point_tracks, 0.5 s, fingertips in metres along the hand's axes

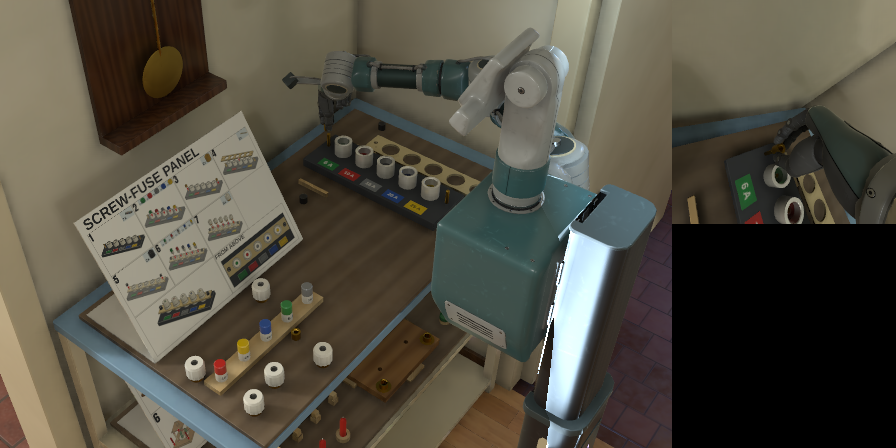R -18 -232 2048, -1 75 66, -9 -66 74, 9, tips 14 33 124, 24 57 125, 6 58 126, -10 43 56, -22 42 51. Base. Camera 1309, 0 -74 -67
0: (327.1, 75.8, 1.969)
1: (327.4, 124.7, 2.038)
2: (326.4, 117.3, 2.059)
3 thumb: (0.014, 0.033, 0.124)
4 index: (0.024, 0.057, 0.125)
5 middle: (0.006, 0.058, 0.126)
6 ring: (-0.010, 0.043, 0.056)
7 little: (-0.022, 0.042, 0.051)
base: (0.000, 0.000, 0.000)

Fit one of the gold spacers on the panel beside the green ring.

0: (327.6, 80.7, 1.981)
1: (327.8, 128.0, 2.054)
2: (327.1, 122.9, 2.069)
3 thumb: (0.015, 0.047, 0.120)
4 index: (0.022, 0.048, 0.122)
5 middle: (0.005, 0.052, 0.122)
6 ring: (-0.011, 0.044, 0.055)
